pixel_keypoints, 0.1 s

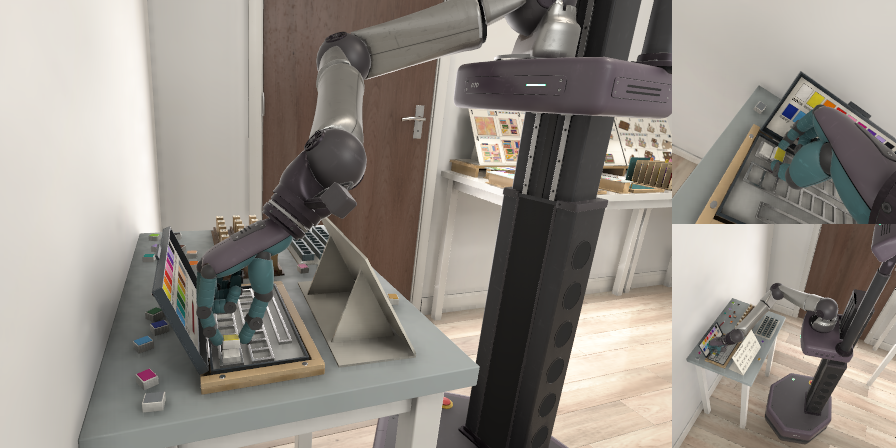R -122 126 491, -9 99 14, -94 -3 -35, 7, tips 15 32 124, 15 63 125, 6 44 72, -10 41 63, -21 39 57. Base. Camera 300, 5 -96 -28

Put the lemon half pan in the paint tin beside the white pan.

R400511494403664491384665495t500503499i500498499m500500501r500500500l500500500 B500500500
